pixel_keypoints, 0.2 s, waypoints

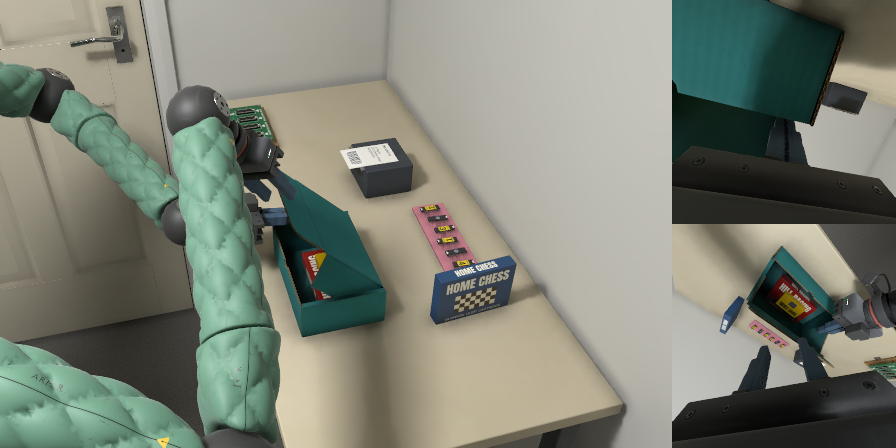R -97 -52 1141, 47 48 75, -86 3 52, 39. L -82 -16 1364, 94 -6 34, -32 -56 77, 2. Base. Camera 944, 0 -78 -63

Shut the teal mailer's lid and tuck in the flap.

R415369509469432511431444506 L397491500455480503460493499 B500500500
